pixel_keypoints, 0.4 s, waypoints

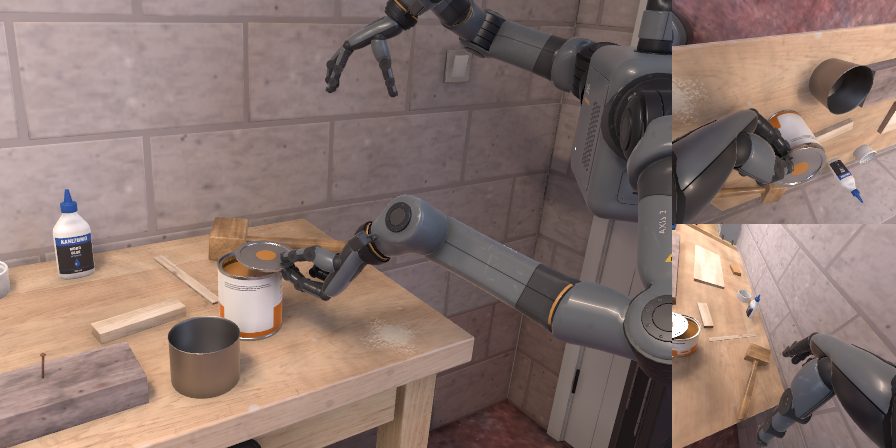R 49 -259 1154, -5 93 37, -97 -13 21, 96, tips 17 -13 122, 29 106 123, 6 107 125, -18 107 121. L -75 62 962, -88 -21 42, 5 -93 -37, 0, tips 17 -39 123, 24 -53 124, 6 -53 124, -14 -43 57. Camera 551, 5 -93 -37

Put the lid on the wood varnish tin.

R529197500 L519586500452552502452569502t503479491i499513494m500509496r500500500
